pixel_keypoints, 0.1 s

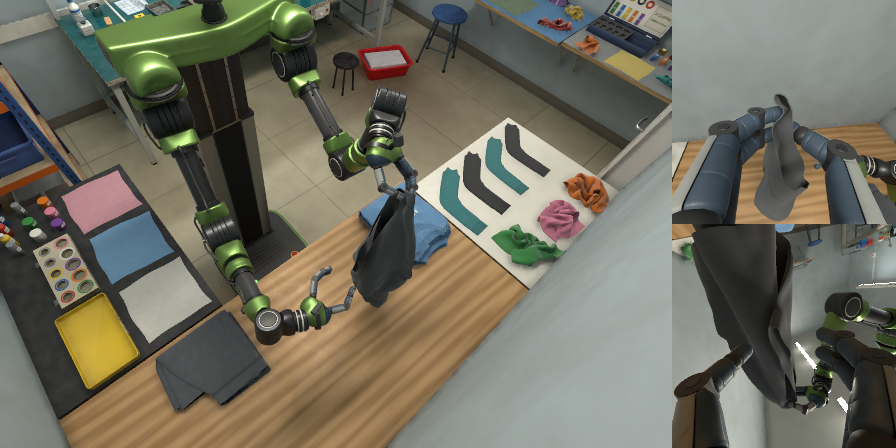R 9 166 1063, 59 -66 47, -79 -59 15, 70, tips 0 -44 146, 12 43 147, -12 43 147. L 161 -66 870, 42 90 -6, -87 38 -31, 0, tips 0 3 141, 12 -9 145, -12 -9 145. Base. Camera 2160, 7 -54 -84

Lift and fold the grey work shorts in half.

R479628504514594504493568503t500500500i500500500m500500500 L545390500t500487493i500514493m500513494
